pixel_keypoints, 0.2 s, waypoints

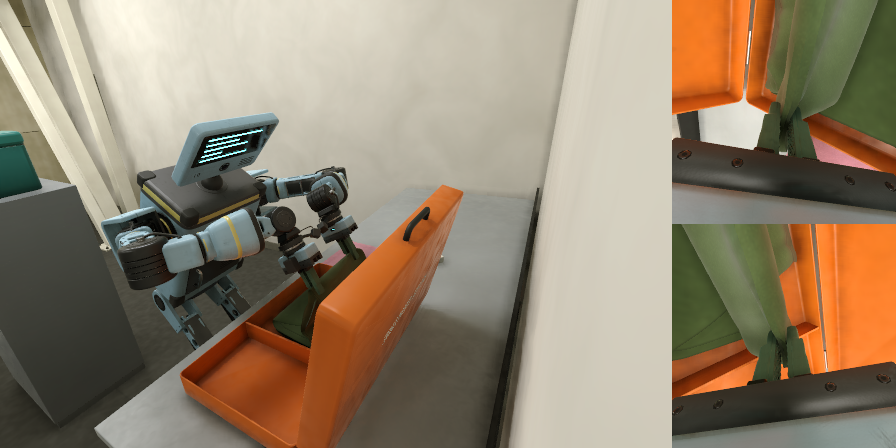R -50 177 876, 47 88 9, 71 -32 -63, 9. L 54 102 1037, 48 87 9, -70 32 64, 10. Base. Camera 678, -7 -92 -39

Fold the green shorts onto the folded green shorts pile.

R455545516474602511479600517 L494502513509552509514550515 B500500500
